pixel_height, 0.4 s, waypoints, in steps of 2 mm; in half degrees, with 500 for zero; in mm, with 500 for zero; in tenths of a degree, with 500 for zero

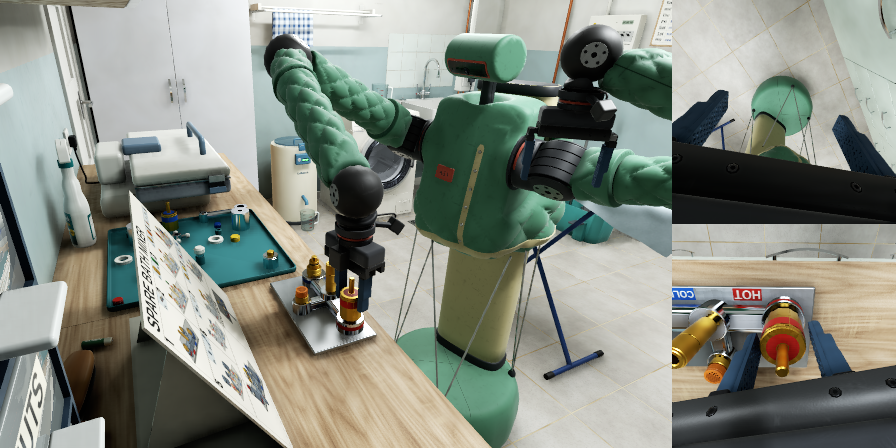R 39 445 662, 0 100 1, 64 1 -77, 50. L 416 227 743, 0 100 1, -96 0 29, 110. Base. Camera 1384, 1 41 91, 100 -2 0

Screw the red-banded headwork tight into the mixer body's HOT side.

R350296470499401500500 L559175578500500500500
